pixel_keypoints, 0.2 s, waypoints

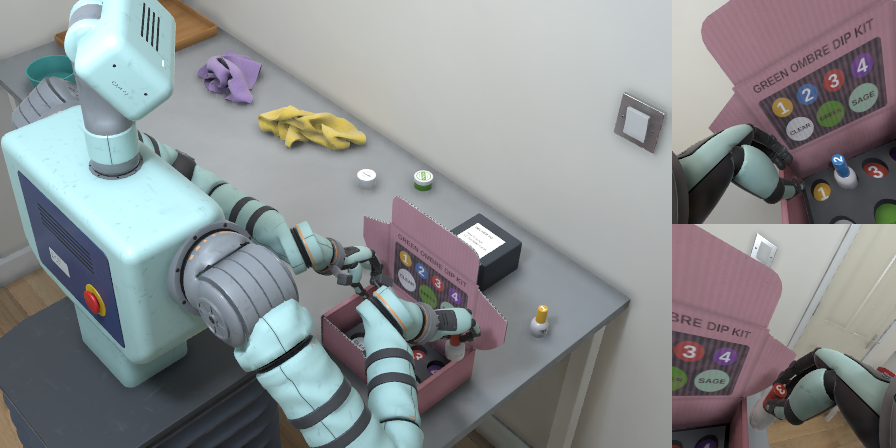R 199 181 1499, 18 42 89, 98 -19 -11, 11, tips 13 25 104, 18 50 105, 3 48 105. L 63 115 1659, 31 76 57, -59 63 -51, 22, tips 13 -21 105, 17 -57 105, 3 -56 105. Base. Camera 2070, 0 -75 -67

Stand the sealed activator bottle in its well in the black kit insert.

R592610527593648525604645526t501516495i499489496m500497499 L492494513506580510518562508t499499500i500500500m500500500 B500500500
